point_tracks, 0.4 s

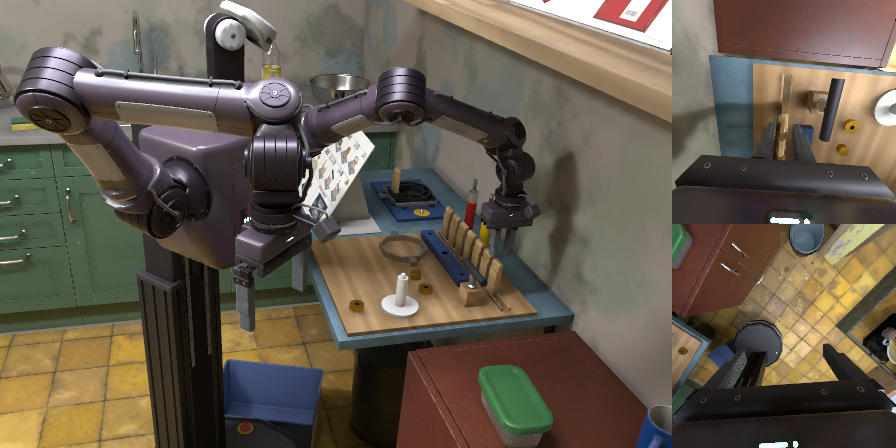R -87 108 888, -5 89 46, -53 37 -77, 110. L 384 64 1474, -4 89 46, -97 7 -23, 23. Base. Camera 842, 5 -89 -46
0: (273.9, 223.9, 0.833)
1: (299.9, 279.4, 0.938)
2: (244.1, 321.9, 0.838)
10: (507.7, 203.9, 1.420)
11: (490.7, 250.9, 1.470)
12: (507.4, 249.4, 1.479)
base: (0.000, 0.000, 0.000)

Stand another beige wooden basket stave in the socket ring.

0: (273.9, 223.9, 0.833)
1: (299.9, 279.4, 0.938)
2: (244.1, 321.8, 0.838)
10: (506.6, 208.9, 1.427)
11: (489.7, 255.5, 1.477)
12: (506.3, 254.0, 1.487)
